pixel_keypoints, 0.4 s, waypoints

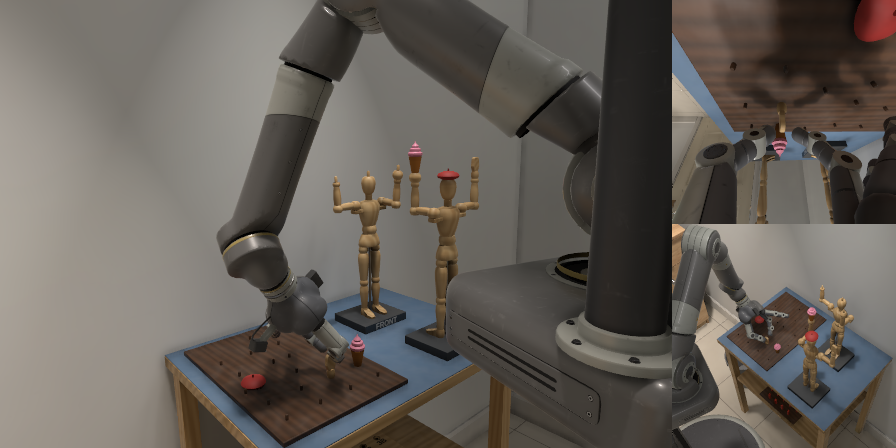R -16 231 845, 41 71 57, -67 -19 72, 21, tips 0 -23 176, 30 124 157, 0 21 178, -30 125 157. Camera 454, -3 -98 -19

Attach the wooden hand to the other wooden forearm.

R462644506497705509484694503t500500500i500500500m500500500r500500500
